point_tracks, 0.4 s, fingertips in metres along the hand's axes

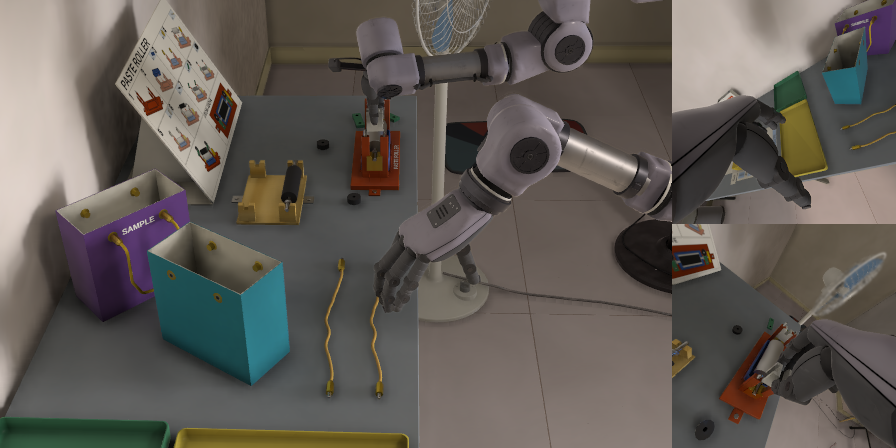R 74 -214 1854, 3 82 57, 8 -57 82, 15, tips 15 31 124, 22 60 125, 5 61 125, -12 41 60, -27 39 54. L 117 74 1207, 3 82 57, 98 -14 14, 96, tips 15 12 123, 26 -105 124, 5 -106 125, -16 -106 122, -40 -102 103. Base. Camera 1041, -3 -82 -57
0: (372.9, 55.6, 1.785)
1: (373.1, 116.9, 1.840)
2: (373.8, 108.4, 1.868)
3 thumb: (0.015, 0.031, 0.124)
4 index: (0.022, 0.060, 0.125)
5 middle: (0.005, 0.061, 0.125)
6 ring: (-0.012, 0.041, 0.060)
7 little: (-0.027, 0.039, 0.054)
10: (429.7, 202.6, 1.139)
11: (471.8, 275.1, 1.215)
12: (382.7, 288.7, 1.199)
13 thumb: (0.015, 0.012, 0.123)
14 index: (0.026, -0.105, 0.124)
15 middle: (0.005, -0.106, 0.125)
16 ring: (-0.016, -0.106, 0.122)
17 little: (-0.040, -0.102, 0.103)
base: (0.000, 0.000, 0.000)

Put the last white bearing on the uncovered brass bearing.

0: (372.5, 64.9, 1.797)
1: (372.9, 123.8, 1.857)
2: (373.4, 118.7, 1.874)
3 thumb: (0.016, 0.039, 0.122)
4 index: (0.022, 0.055, 0.124)
5 middle: (0.005, 0.057, 0.124)
6 ring: (-0.012, 0.042, 0.057)
7 little: (-0.028, 0.040, 0.051)
10: (429.6, 202.5, 1.139)
11: (471.7, 275.0, 1.215)
12: (382.6, 288.6, 1.199)
